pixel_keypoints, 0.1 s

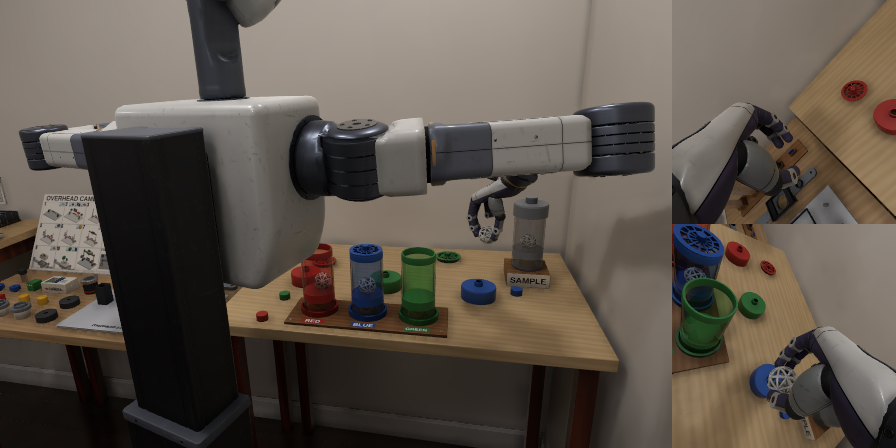R 350 20 1080, 6 95 30, -53 -23 82, 30, tips 16 23 124, 24 66 125, 6 71 125, -10 41 57, -22 41 52. L -303 -94 1336, 5 95 31, -48 30 -82, 32, tips 15 -24 124, 24 -70 125, 6 -70 125, -10 -40 66, -22 -39 60. Base. Camera 1391, -5 -95 -30

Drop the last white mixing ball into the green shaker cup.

R626430491631507498618503485t500511497i500497499m500492498r500500500l500501499 L390388500390453503400448497t500500500i500500500m500499500r500500500l500500500 B500500500
